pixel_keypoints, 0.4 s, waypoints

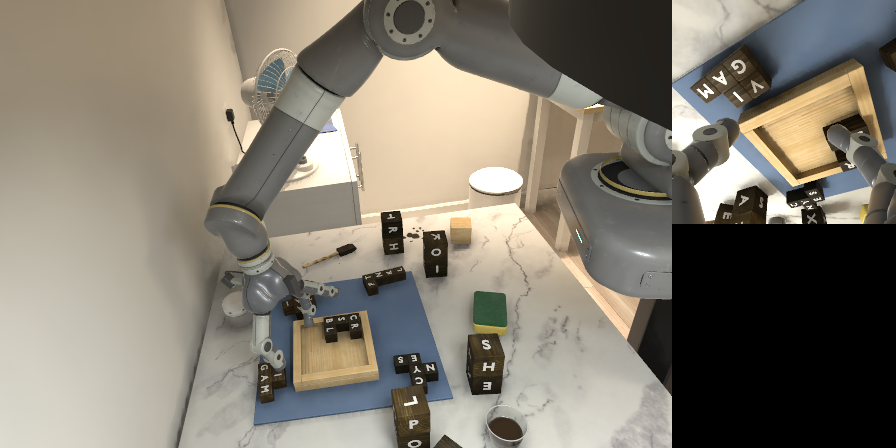R -82 218 862, 30 84 46, 45 -54 71, 86, tips 0 -56 176, 30 125 157, 0 54 178, -30 125 157. Camera 721, -12 -83 -54

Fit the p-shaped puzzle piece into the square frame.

R413631450428737455430665480t500500500i500500500m500500500r500500500
